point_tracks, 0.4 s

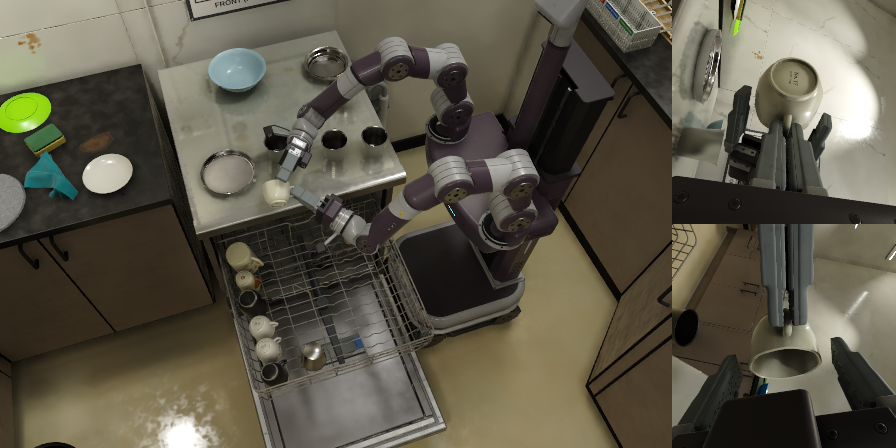R -148 -105 1553, -36 84 -40, 29 -31 -91, 90. L -101 -82 1548, -84 -54 8, 10 -30 -95, 7. Base. Camera 2241, 0 -53 -85
0: (295.8, 145.9, 1.601)
1: (273.6, 190.2, 1.603)
2: (282.5, 174.5, 1.502)
10: (334.9, 216.3, 1.539)
11: (296.1, 189.6, 1.535)
12: (295.6, 193.1, 1.561)
base: (0.000, 0.000, 0.000)

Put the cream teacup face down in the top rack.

0: (304.3, 134.0, 1.615)
1: (278.2, 175.3, 1.604)
2: (286.1, 153.8, 1.508)
10: (332.2, 223.9, 1.529)
11: (293.1, 197.5, 1.530)
12: (292.8, 200.2, 1.549)
